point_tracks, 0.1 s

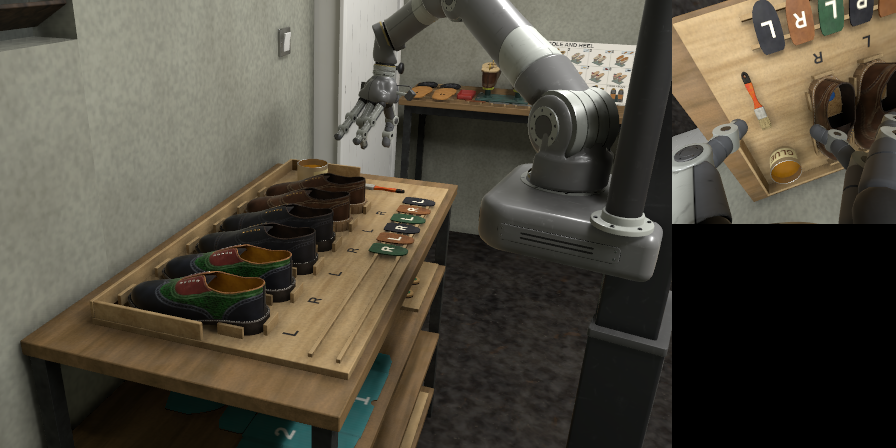R 105 -229 1767, -12 95 27, -61 14 -78, 85, tips 0 -62 176, 30 124 158, 0 46 176, -30 125 157. Base. Camera 641, 2 -92 -39
0: (379.4, 95.7, 1.735)
1: (383.8, 138.9, 1.808)
2: (362.1, 140.4, 1.726)
3: (0.000, -0.062, 0.176)
4: (0.030, 0.124, 0.158)
5: (0.000, 0.046, 0.176)
6: (-0.030, 0.125, 0.157)
base: (0.000, 0.000, 0.000)

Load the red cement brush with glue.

0: (389.1, 101.7, 1.754)
1: (390.3, 143.3, 1.826)
2: (379.7, 147.3, 1.752)
3: (0.000, -0.052, 0.176)
4: (0.030, 0.124, 0.156)
5: (0.000, 0.033, 0.161)
